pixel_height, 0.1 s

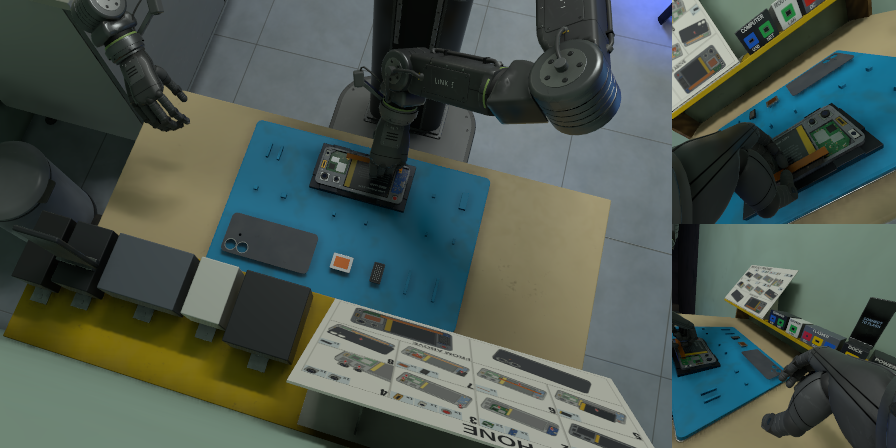R -295 926 531, 48 87 -15, 16 -25 -95, 43, tips 13 11 105, 18 67 105, 3 67 105, -10 67 102, -23 69 92. L 38 1038 474, -14 99 3, 17 -1 99, 0, tips 14 -29 90, 15 -46 92, 5 -37 60, -9 -34 53, -18 -33 48. Base. Camera 1068, -3 95 33, 100 3 0

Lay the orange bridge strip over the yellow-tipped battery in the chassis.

R181108142500500500499t500500500i500500499m500500499r500500500l500500500 L373164026500500500501t500498499i500502499m500500500r500500500l500500500 B500500500
